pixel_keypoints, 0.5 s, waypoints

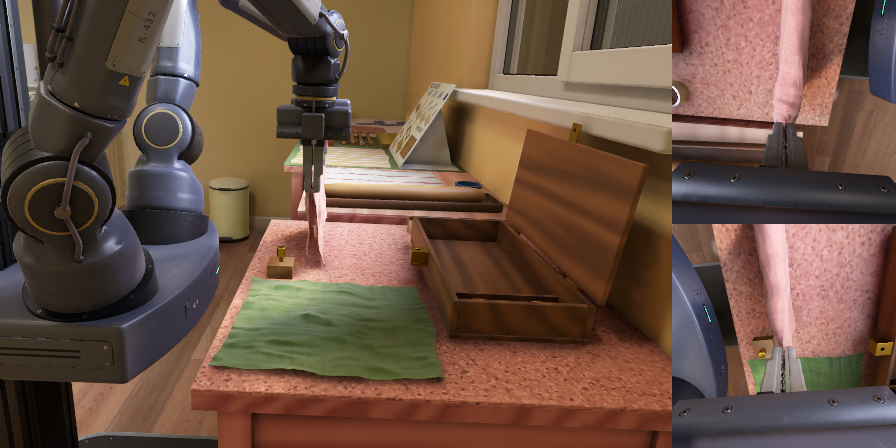R -37 -63 826, -4 96 28, 100 4 0, 2. L -34 -124 1031, -4 96 29, -100 -5 0, 2. Base. Camera 314, 4 -96 -28

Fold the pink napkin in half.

R502364514491476513508477513 L503345511494435511508435511 B500500500
